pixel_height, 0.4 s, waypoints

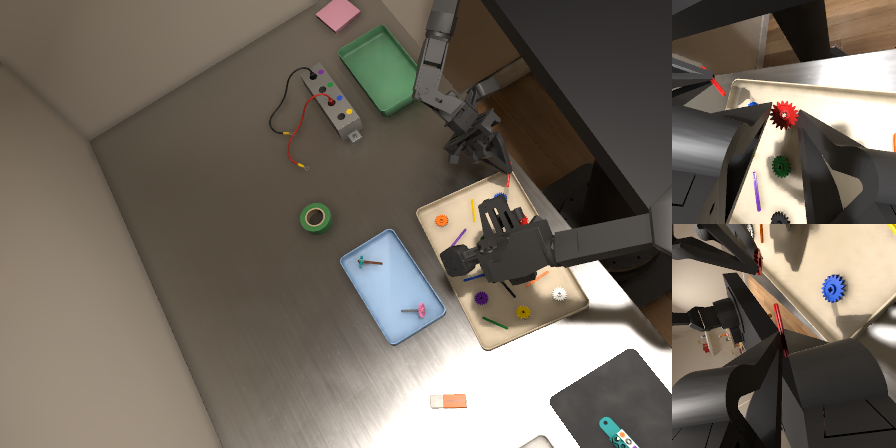R 60 1114 589, 65 53 -54, -49 84 23, 3. L 72 1129 483, 27 73 63, 30 55 -78, 25. Camera 1188, -21 89 41, 97 23 0

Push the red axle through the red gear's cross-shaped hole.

R506164071490489510497 L513208069527545543490
